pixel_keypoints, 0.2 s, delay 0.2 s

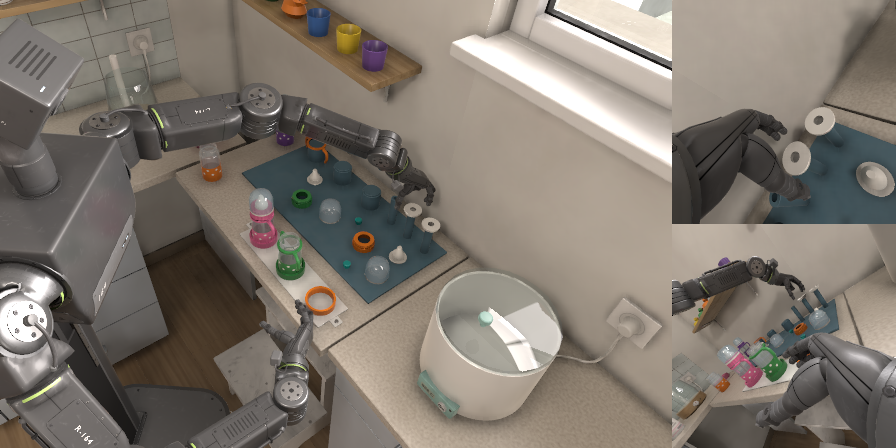R -116 196 1108, -61 -49 62, 79 -41 45, 76, tips 13 -5 104, 18 84 106, 3 84 106, -10 84 102, -23 82 89. L 196 -53 1308, -6 70 71, -95 17 -25, 70, tips 12 2 105, 20 -81 105, 5 -81 105, -8 -34 55, -18 -33 50. Base. Camera 1028, 5 -69 -72

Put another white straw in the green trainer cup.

R478687500425651498465617501t500499500i500500500m500500500r500500500l500501500 L585415504559473504594463505t500501500i500500500m500500500r500500500l500500499 B500500500
